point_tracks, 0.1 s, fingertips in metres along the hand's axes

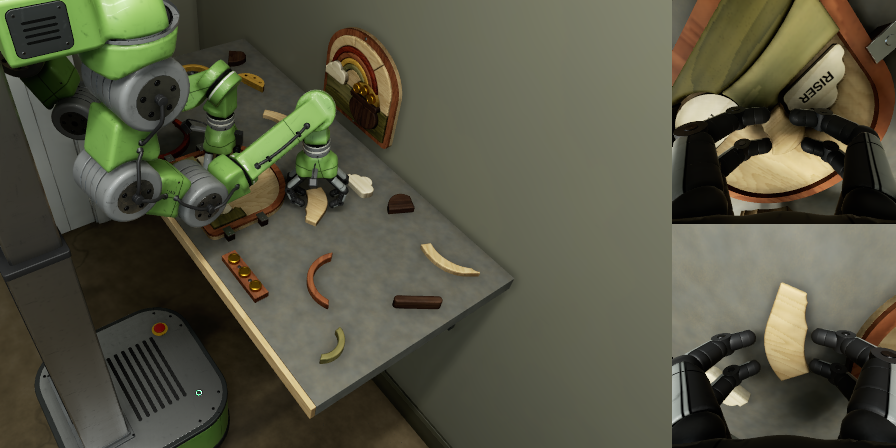R -43 -55 1389, -1 70 72, -100 -4 2, 54, tips 18 -35 135, 18 35 135, -18 35 135, -18 -35 135. L -268 -118 1415, -10 69 72, 18 -70 69, 17, tips 18 12 127, 18 -21 129, -18 -20 130, -18 27 132. Base. Camera 984, 10 -69 -72
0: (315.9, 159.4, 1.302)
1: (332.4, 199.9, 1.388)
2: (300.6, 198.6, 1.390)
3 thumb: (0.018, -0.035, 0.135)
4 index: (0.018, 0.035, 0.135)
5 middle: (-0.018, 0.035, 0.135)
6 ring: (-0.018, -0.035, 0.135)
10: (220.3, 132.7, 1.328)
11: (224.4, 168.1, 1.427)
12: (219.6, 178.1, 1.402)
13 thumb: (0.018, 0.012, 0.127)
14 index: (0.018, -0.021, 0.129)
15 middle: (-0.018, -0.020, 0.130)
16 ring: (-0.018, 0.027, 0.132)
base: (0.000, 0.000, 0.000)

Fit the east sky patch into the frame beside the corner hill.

0: (315.2, 162.1, 1.308)
1: (331.9, 202.1, 1.393)
2: (300.3, 200.9, 1.395)
10: (220.4, 132.8, 1.328)
11: (223.6, 170.1, 1.422)
12: (220.8, 176.0, 1.407)
14 index: (0.018, -0.012, 0.126)
15 middle: (-0.018, -0.012, 0.126)
16 ring: (-0.018, 0.012, 0.125)
